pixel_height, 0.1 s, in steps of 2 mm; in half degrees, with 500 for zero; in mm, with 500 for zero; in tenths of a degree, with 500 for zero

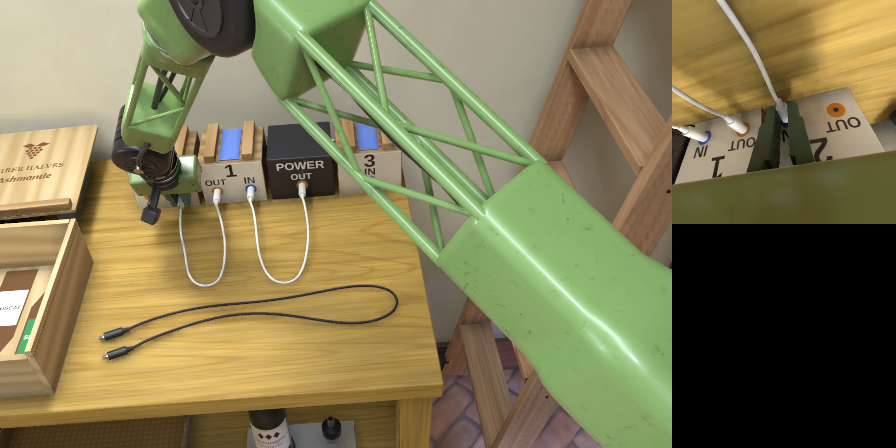R -327 820 969, -2 90 44, -100 0 -4, 11. Base. Camera 1697, -4 68 74, 100 5 0

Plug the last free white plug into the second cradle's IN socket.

R182197439501500500489 B500500500
